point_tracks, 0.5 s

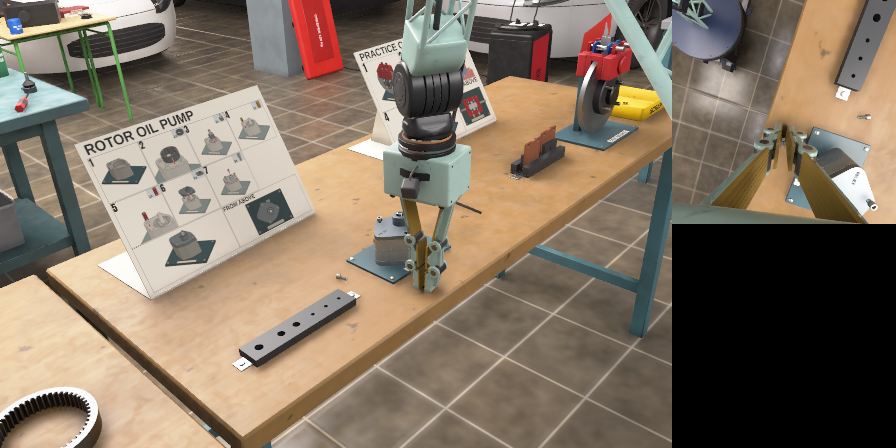R 157 91 1122, 6 88 47, -82 -23 53, 9. Base. Camera 644, -6 -88 -47
0: (425.5, 214.4, 1.065)
1: (432.4, 277.6, 1.114)
2: (417.9, 273.2, 1.129)
base: (0.000, 0.000, 0.000)

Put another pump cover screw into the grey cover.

0: (424.5, 170.5, 1.067)
1: (426.0, 239.0, 1.103)
2: (416.6, 236.1, 1.116)
